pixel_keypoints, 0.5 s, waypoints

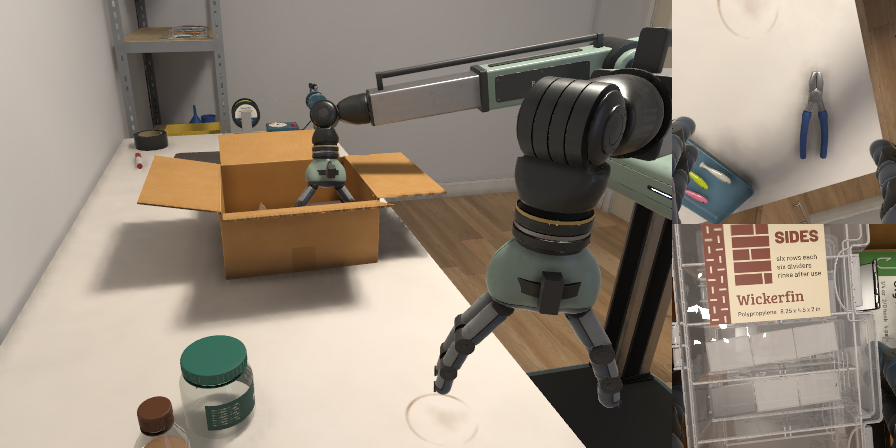R -21 3 1179, 2 100 4, -97 3 -22, 126, tips 0 -74 145, 12 68 147, -12 69 147. L 176 147 492, 1 91 41, 98 7 -18, 126, tips 0 75 145, 12 -74 147, -12 -74 147. Camera 528, 0 -91 -41

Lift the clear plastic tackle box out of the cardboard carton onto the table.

R489421500516499498464502502t500519505i500480501m500490504 L705565500
